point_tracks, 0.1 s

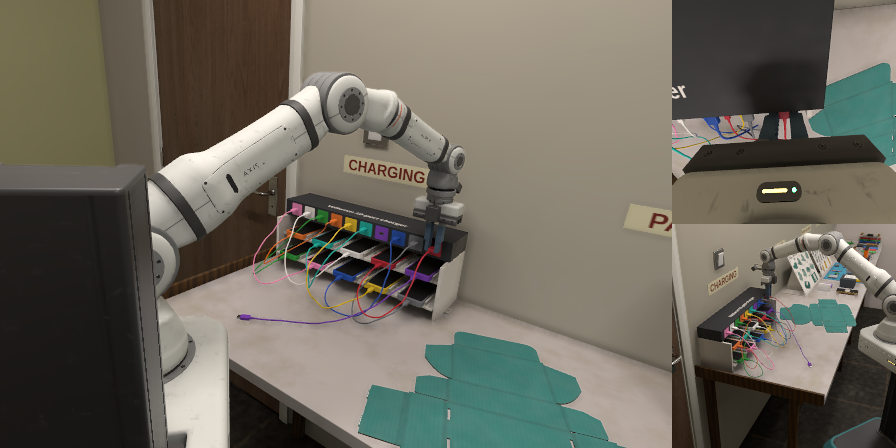R 245 58 1002, -7 95 31, 81 23 -53, 14. Base. Camera 537, 7 -95 -31
0: (438.6, 200.0, 0.965)
1: (425.3, 244.0, 1.011)
2: (438.0, 247.5, 0.993)
base: (0.000, 0.000, 0.000)

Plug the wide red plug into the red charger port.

0: (438.7, 200.2, 0.964)
1: (422.8, 243.4, 1.014)
2: (441.2, 248.5, 0.988)
